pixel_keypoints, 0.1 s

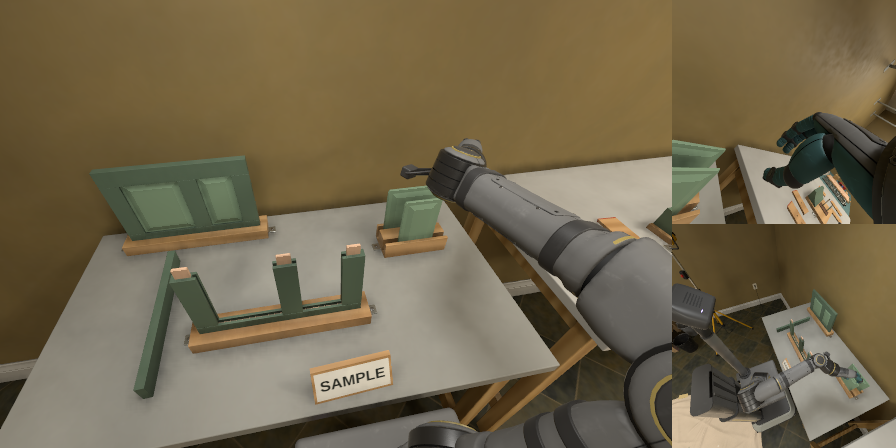R 252 -107 622, 25 31 92, 48 -86 16, 32, tips 12 17 105, 18 61 105, 4 62 106. Base. Camera 663, 0 -74 -68

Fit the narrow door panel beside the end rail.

R630369499617434500626405498t500500500i500500500m500500500 B502487500
